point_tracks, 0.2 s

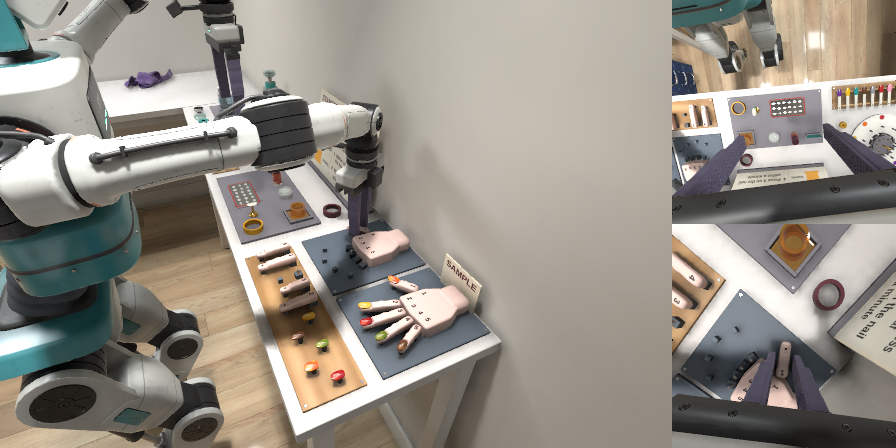R 53 4 876, 0 81 59, 55 -49 67, 28. L -248 -295 886, 0 81 59, -46 -52 72, 128. Base. Camera 556, 0 -81 -59
0: (359.5, 180.4, 0.806)
1: (352.2, 230.0, 0.860)
2: (362.7, 219.9, 0.893)
10: (222.2, 44.7, 0.816)
11: (223.7, 91.1, 0.939)
12: (239.8, 108.9, 0.833)
base: (0.000, 0.000, 0.000)

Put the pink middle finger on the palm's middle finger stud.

0: (357.1, 173.5, 0.792)
1: (350.5, 224.6, 0.845)
2: (360.0, 214.0, 0.879)
10: (222.2, 44.7, 0.815)
11: (223.6, 91.1, 0.939)
12: (239.7, 108.9, 0.833)
